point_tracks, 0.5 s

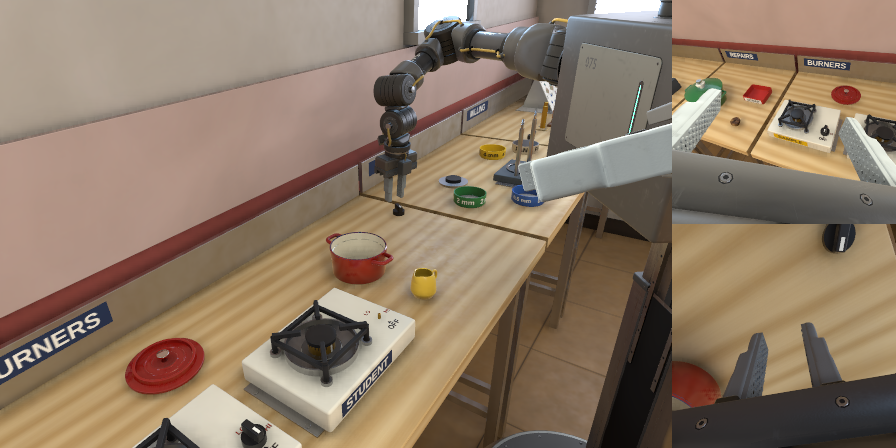R 162 -81 1258, 2 86 51, 82 -30 48, 33. L 130 -30 280, -91 23 34, 33 -11 94, 110. Camera 1464, -6 -89 -45
0: (395.6, 153.3, 1.197)
1: (386.1, 196.5, 1.246)
2: (400.6, 191.3, 1.271)
10: (789.9, 112.5, 0.239)
11: (536.5, 173.1, 0.341)
12: (561.0, 175.0, 0.219)

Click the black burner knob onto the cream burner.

0: (398.5, 151.7, 1.304)
1: (390.0, 191.7, 1.353)
2: (406.3, 188.9, 1.364)
10: (790.0, 112.7, 0.239)
11: (536.4, 173.3, 0.341)
12: (561.2, 175.4, 0.219)
